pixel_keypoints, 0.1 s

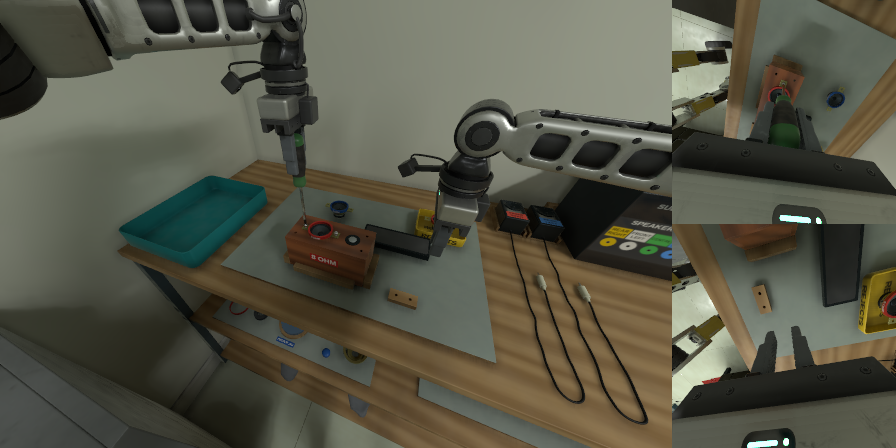R 189 38 421, 0 77 64, 36 -59 72, 22. L -75 -116 429, 1 76 64, 26 -62 74, 29. Base. Head 0 40. Camera 1293, 0 -77 -64

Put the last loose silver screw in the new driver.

R621446500 L451310511461411486459418535 B500500500
